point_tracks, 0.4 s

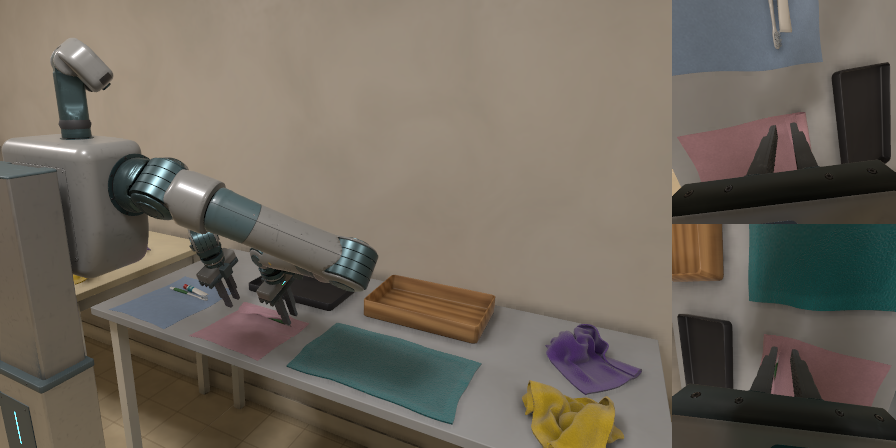R -138 276 1444, 18 77 61, -50 60 -62, 25. L -334 242 1552, 18 78 60, 49 -60 63, 25. Base. Camera 1532, 1 -96 -28
0: (278.6, 287.3, 1.372)
1: (292.9, 309.8, 1.458)
2: (284.6, 320.6, 1.430)
10: (218.9, 271.7, 1.479)
11: (235.4, 293.6, 1.566)
12: (226.7, 303.4, 1.538)
base: (0.000, 0.000, 0.000)

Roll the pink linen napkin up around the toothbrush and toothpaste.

0: (276.1, 288.0, 1.365)
1: (289.9, 312.2, 1.448)
2: (281.3, 322.7, 1.419)
10: (216.5, 272.4, 1.472)
11: (232.3, 295.7, 1.556)
12: (223.3, 305.2, 1.527)
